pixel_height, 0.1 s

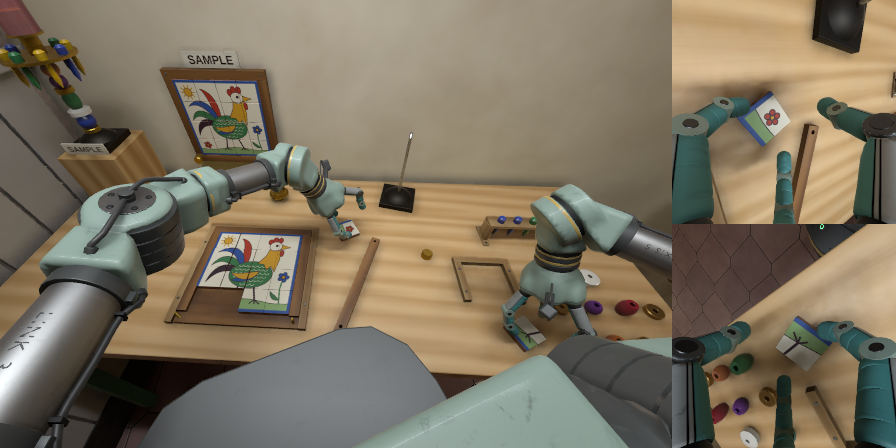R 391 515 206, 16 91 -37, -37 40 84, 77, tips 0 -46 147, 40 23 147, -41 24 147. L 29 511 499, 49 84 23, 77 -54 34, 77, tips 0 46 147, 40 -24 147, -41 -24 147. Base. Head -21 47. Camera 571, 0 73 68, 100 0 0

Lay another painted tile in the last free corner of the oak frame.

R541327056500500500499t500500500i500500500m500500500 L347217056500500500499t500499500i499501500m501500500
